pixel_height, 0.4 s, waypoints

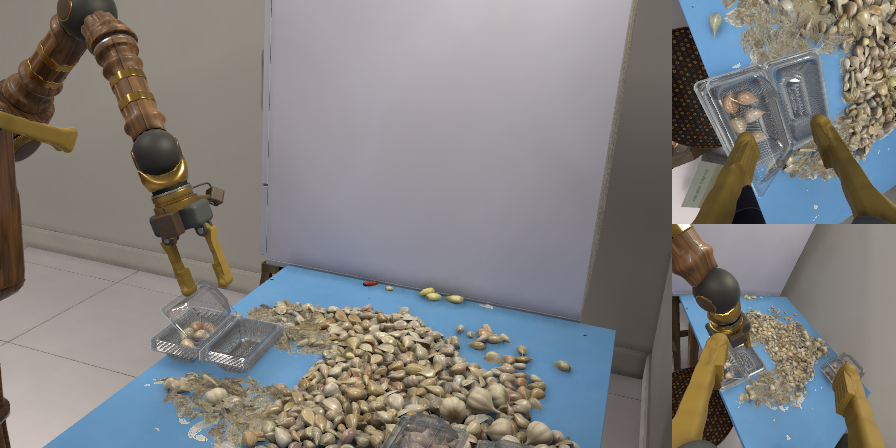R -342 222 970, 89 33 32, 40 -21 -89, 100. L -180 467 1104, 37 92 -12, 87 -39 -30, 52. Camera 589, 2 31 95, 100 -5 0

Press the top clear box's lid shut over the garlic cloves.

R061138367 L194299085
